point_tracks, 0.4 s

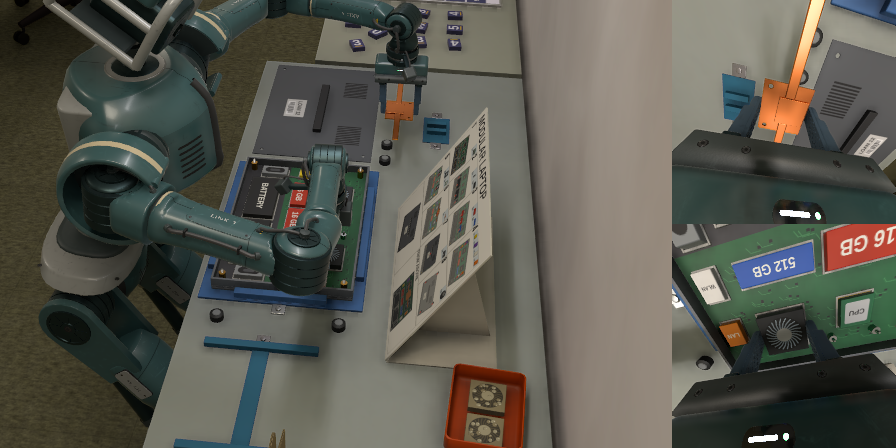R -18 51 1792, -2 76 65, 11 -64 76, 58. L 140 -255 2089, 0 77 63, -99 -7 8, 61. Base. Camera 1220, 2 -77 -64
0: (326.2, 200.5, 1.714)
1: (323.0, 264.0, 1.763)
2: (327.8, 236.4, 1.822)
10: (401.1, 58.2, 2.013)
11: (380.4, 105.5, 2.093)
12: (417.1, 107.6, 2.086)
base: (0.000, 0.000, 0.000)

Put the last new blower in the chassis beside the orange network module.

0: (326.3, 202.6, 1.717)
1: (323.1, 265.4, 1.767)
2: (327.7, 238.8, 1.824)
10: (401.1, 58.0, 2.013)
11: (382.6, 105.5, 2.092)
12: (414.9, 107.3, 2.086)
